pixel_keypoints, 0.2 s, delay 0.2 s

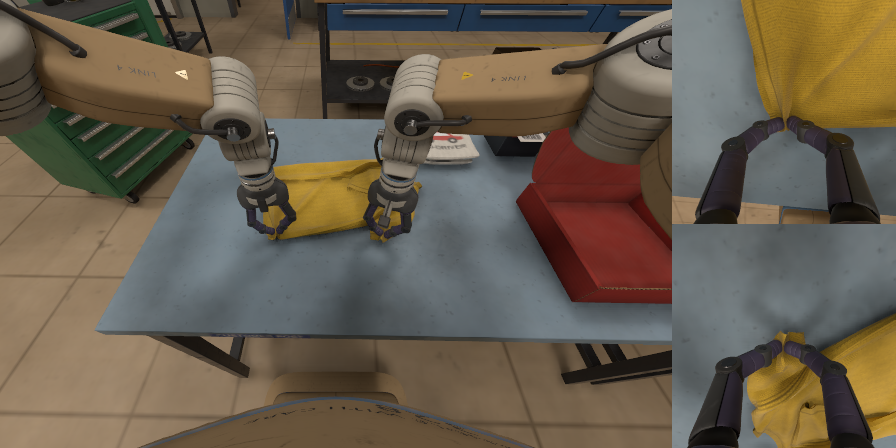R 105 18 566, 0 62 79, -93 -30 23, 0, tips 0 -9 144, 0 7 144. L -137 13 569, 0 61 79, 99 -13 11, 0, tips 0 11 145, 0 -6 144. Base. Head 0 52. Camera 484, 0 -61 -79

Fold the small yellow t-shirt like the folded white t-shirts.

R556462476551522479540517481t500521489i500471482 L423455486442511489429513488t500479489i500527484 B500500500
